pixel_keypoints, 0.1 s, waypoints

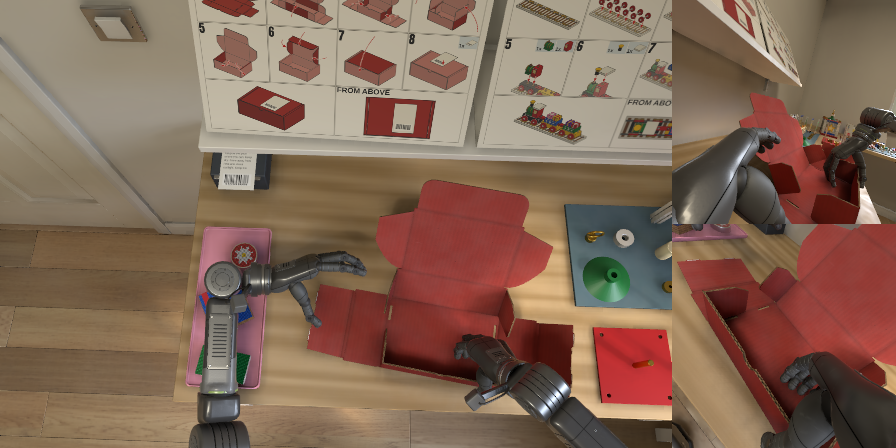R 264 295 1100, -11 56 82, -27 -82 51, 64, tips 15 6 124, 21 86 125, 5 83 124, -12 82 121, -27 83 109. L 8 141 1061, 78 57 27, -62 76 18, 96, tips 15 20 118, 21 -114 120, 4 -115 121, -12 -115 117, -28 -111 98. Base. Camera 1163, -1 -33 -94

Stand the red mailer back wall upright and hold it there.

R651689509639752507624697506t499501500i500499500m499502501r500498501l500500500 L453553524490635506521558527t500500500i500500500m500500500r500500500l500499499 B500500499
